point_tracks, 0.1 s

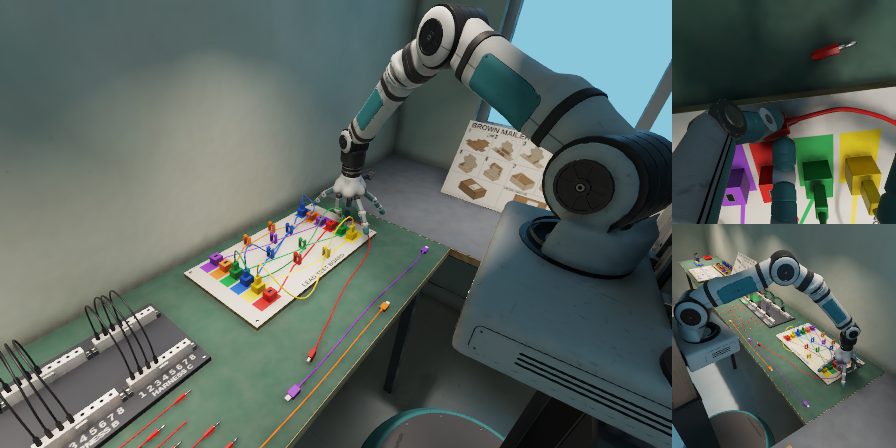R 35 -25 1109, -7 84 53, -15 52 -84, 80, tips 0 -15 147, 111 -36 129, 69 94 130, -7 10 147, -110 -36 130. Base. Camera 1367, 7 -84 -54
0: (349.2, 181.6, 1.045)
1: (347.7, 207.8, 1.151)
2: (343.8, 223.2, 1.068)
3: (0.000, -0.015, 0.147)
4: (0.111, -0.036, 0.129)
5: (0.069, 0.094, 0.130)
6: (-0.007, 0.010, 0.147)
7: (-0.110, -0.036, 0.130)
base: (0.000, 0.000, 0.000)

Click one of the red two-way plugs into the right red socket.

0: (349.1, 182.0, 1.046)
1: (347.5, 208.1, 1.152)
2: (343.6, 223.5, 1.068)
4: (0.112, -0.036, 0.129)
5: (0.069, 0.095, 0.129)
6: (-0.007, 0.009, 0.147)
7: (-0.111, -0.036, 0.129)
